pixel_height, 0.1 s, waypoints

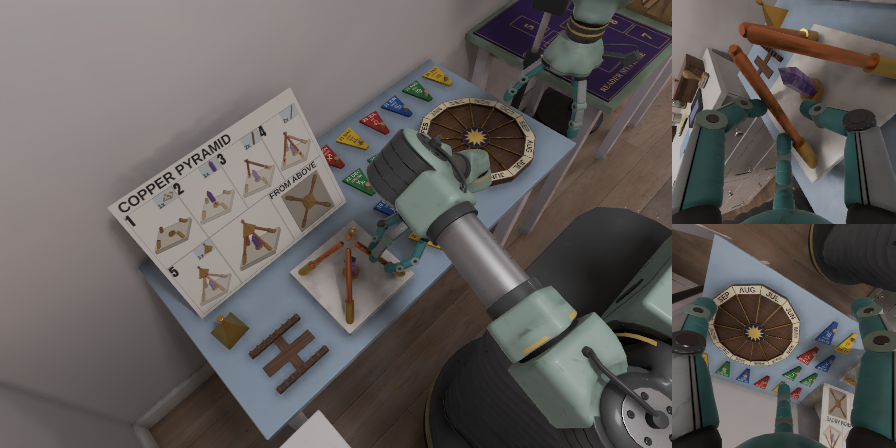R 382 631 665, 0 100 0, -74 0 -67, 142, tips 0 -82 147, 71 41 147, -71 41 147. L 35 788 419, -72 50 -48, -38 29 88, 41, tips 0 28 146, 25 -15 146, -25 -15 147. Base. Camera 876, -6 84 53, 100 7 0

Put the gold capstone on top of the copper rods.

R551101246500500500500 L381253092500500500499t500500500i499501500m501501500 B500500500
